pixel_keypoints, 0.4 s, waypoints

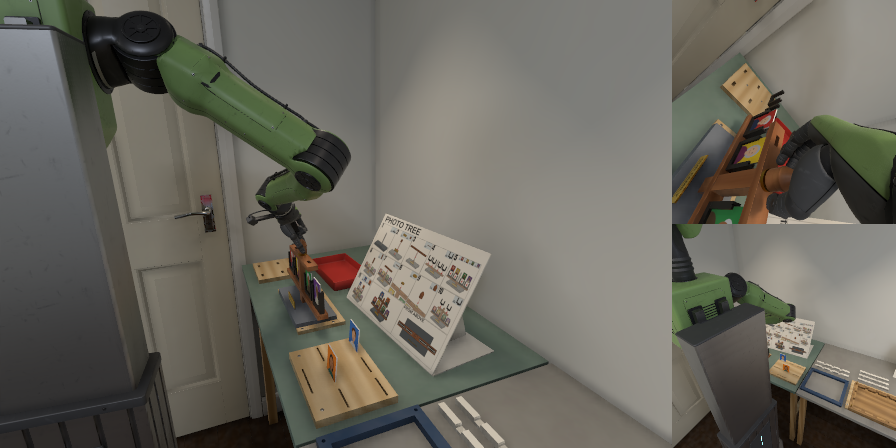R -103 65 1060, 44 84 32, -16 -27 95, 36, tips 15 21 124, 24 72 125, 7 72 125, -10 40 66. Base. Camera 558, -3 -96 -28

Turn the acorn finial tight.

R450485470472535506457530494t500501500i500500500m500500500r500500500 B500500500
